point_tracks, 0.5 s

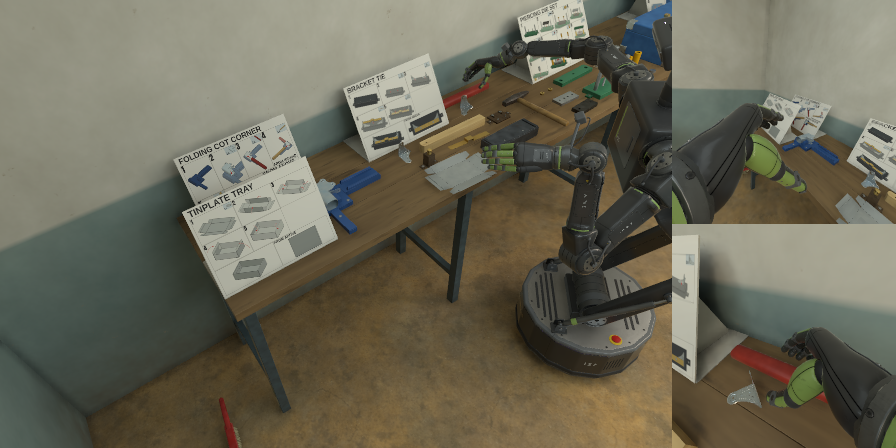R 600 -622 2079, -45 83 33, -67 -56 49, 68, tips 15 5 124, 21 88 126, 4 88 125, -12 89 121, -28 91 108. L 457 -193 1307, -44 -5 89, 89 4 45, 96, tips 15 12 123, 21 -106 124, 4 -106 125, -13 -107 122, -28 -104 102. Base. Camera 1172, -9 -71 -70
0: (487.3, 55.0, 2.040)
1: (480.3, 85.1, 2.058)
2: (464.0, 76.8, 2.101)
3: (0.015, 0.005, 0.124)
4: (0.021, 0.088, 0.126)
5: (0.004, 0.088, 0.125)
6: (-0.012, 0.089, 0.121)
7: (-0.028, 0.091, 0.108)
10: (537.1, 148.8, 1.200)
11: (516.3, 155.0, 1.333)
12: (485.3, 150.4, 1.281)
13: (0.015, 0.012, 0.123)
14: (0.021, -0.106, 0.124)
15: (0.004, -0.106, 0.125)
16: (-0.013, -0.107, 0.122)
17: (-0.028, -0.104, 0.102)
base: (0.000, 0.000, 0.000)

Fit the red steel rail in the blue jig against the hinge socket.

0: (482.8, 59.4, 2.075)
1: (471.6, 87.7, 2.092)
2: (458.8, 78.6, 2.145)
6: (-0.012, 0.088, 0.121)
10: (537.0, 148.8, 1.200)
11: (516.3, 155.0, 1.333)
12: (485.2, 150.4, 1.281)
